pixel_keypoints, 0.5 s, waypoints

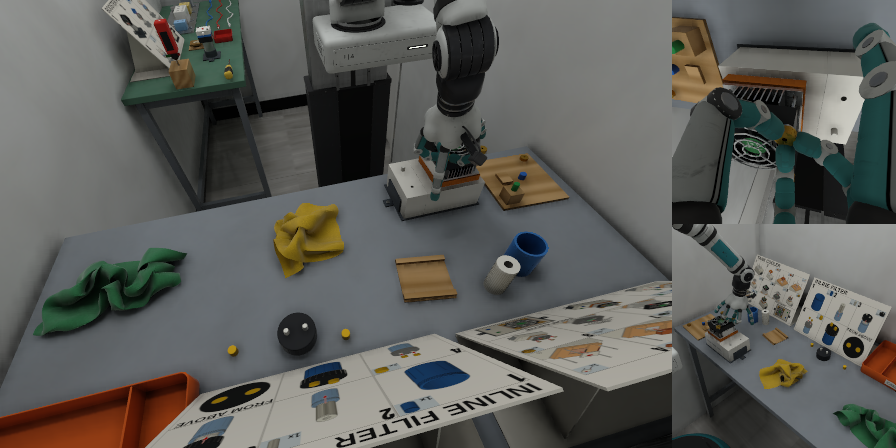R 234 -140 660, 21 43 88, -75 -50 42, 15, tips 0 -14 130, 89 -29 145, 10 13 133, -9 14 133, -89 -29 145. Base. Camera 578, -6 -64 -76

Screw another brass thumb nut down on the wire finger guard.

R614340505613411501602391508t500499501i501500500m500500501r500500501l501499501 B500500500
